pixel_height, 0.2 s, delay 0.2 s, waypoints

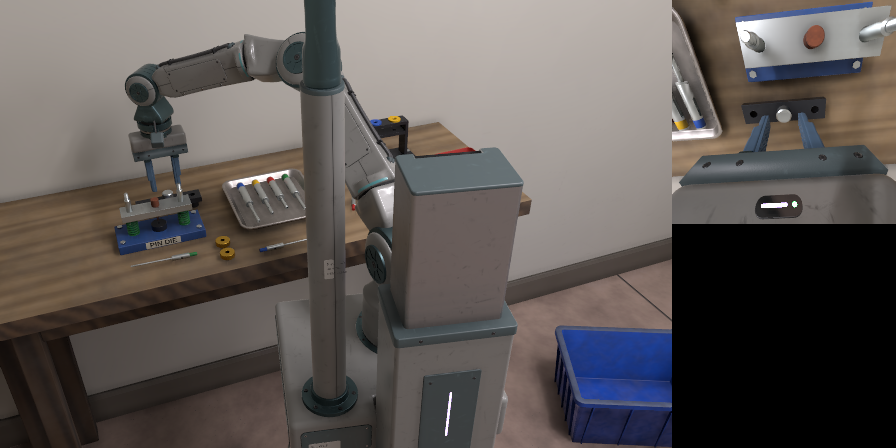R -378 738 1273, 0 100 0, -93 0 -36, 40. Base. Camera 808, -1 56 83, 100 1 0

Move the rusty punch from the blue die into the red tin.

R155160142516500506495 B500500500
